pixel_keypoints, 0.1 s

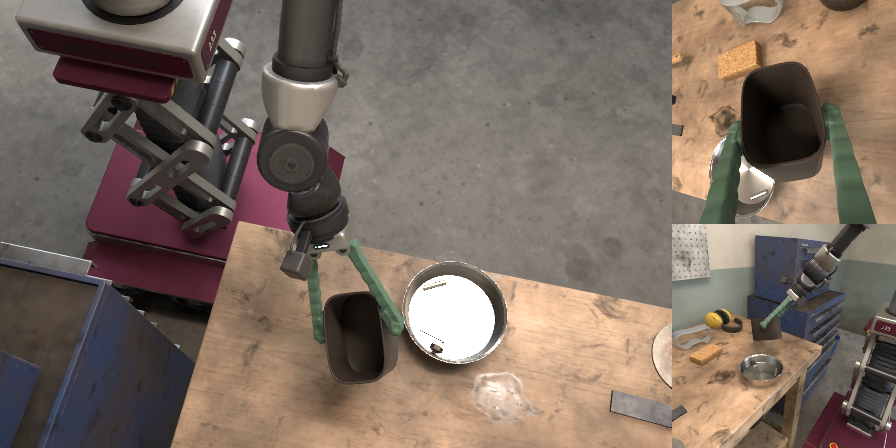R 27 130 807, 28 81 52, -95 15 27, 80. Camera 932, 0 -39 -92

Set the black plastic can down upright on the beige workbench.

R464567511522680507451695490
